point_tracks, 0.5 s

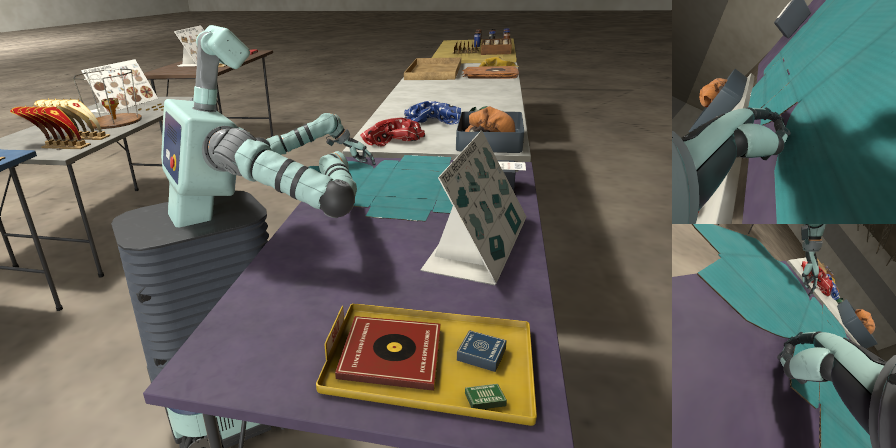R 29 -61 1749, 7 88 46, 36 -46 81, 0, tips 27 66 80, 24 93 100, 4 34 54. L 95 -234 2111, 15 90 42, -99 11 12, 0, tips 27 -66 79, 24 -95 100, 5 -34 53. Base. Camera 698, -6 -90 -43
0: (341.5, 170.1, 1.693)
1: (342.9, 205.5, 1.741)
2: (345.0, 202.9, 1.757)
3: (0.027, 0.066, 0.080)
4: (0.024, 0.093, 0.100)
5: (0.004, 0.034, 0.054)
10: (355.1, 134.3, 2.061)
11: (356.6, 164.0, 2.112)
12: (361.6, 163.4, 2.110)
13: (0.027, -0.066, 0.079)
14: (0.024, -0.095, 0.100)
15: (0.005, -0.034, 0.053)
base: (0.000, 0.000, 0.000)

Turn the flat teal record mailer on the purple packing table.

0: (342.1, 171.3, 1.699)
1: (343.3, 206.9, 1.743)
2: (345.4, 204.4, 1.760)
3: (0.027, 0.066, 0.079)
4: (0.025, 0.092, 0.101)
10: (356.4, 135.8, 2.062)
11: (357.1, 165.4, 2.114)
12: (362.1, 164.9, 2.112)
14: (0.026, -0.091, 0.100)
